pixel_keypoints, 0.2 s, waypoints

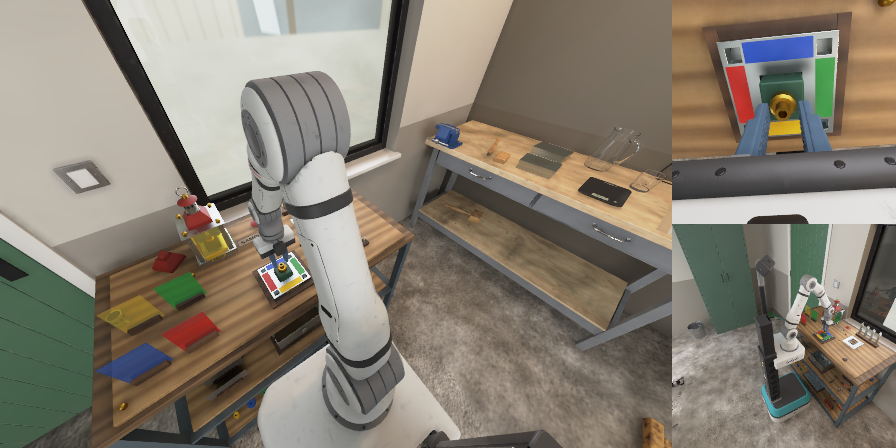R -183 121 736, 0 72 69, 80 -41 43, 28. Base. Camera 707, 0 -72 -70

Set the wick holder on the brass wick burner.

R445506500443551497458539503 B500500500
